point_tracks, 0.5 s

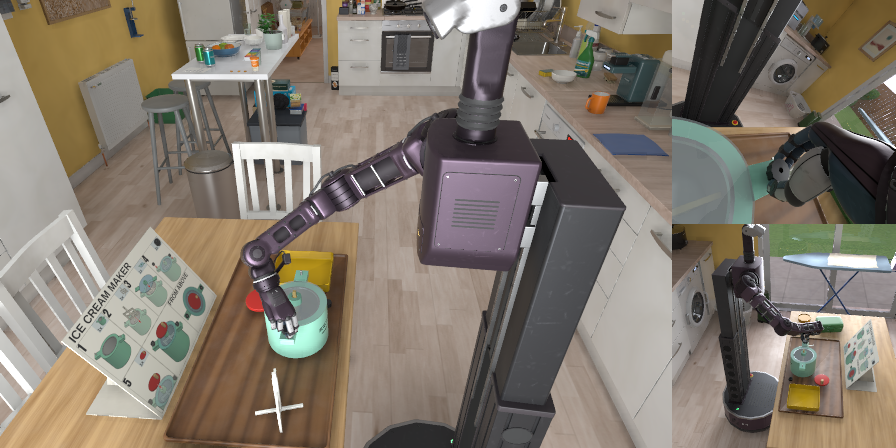R -120 255 1058, 2 83 56, 58 44 -68, 20, tips 12 22 104, 20 55 106, 5 54 105, -8 35 47, -18 34 43. Base. Camera 956, -2 -83 -56
0: (281.5, 291.0, 0.991)
1: (281.9, 322.7, 1.071)
2: (290.1, 332.6, 1.044)
3: (0.012, 0.022, 0.104)
4: (0.020, 0.055, 0.106)
5: (0.005, 0.054, 0.105)
6: (-0.008, 0.035, 0.047)
7: (-0.018, 0.034, 0.043)
base: (0.000, 0.000, 0.000)

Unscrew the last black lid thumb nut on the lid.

0: (281.2, 290.5, 0.991)
1: (282.3, 324.5, 1.065)
2: (289.1, 329.8, 1.051)
3: (0.014, 0.036, 0.101)
4: (0.019, 0.047, 0.103)
5: (0.005, 0.048, 0.102)
6: (-0.008, 0.036, 0.047)
7: (-0.018, 0.034, 0.044)
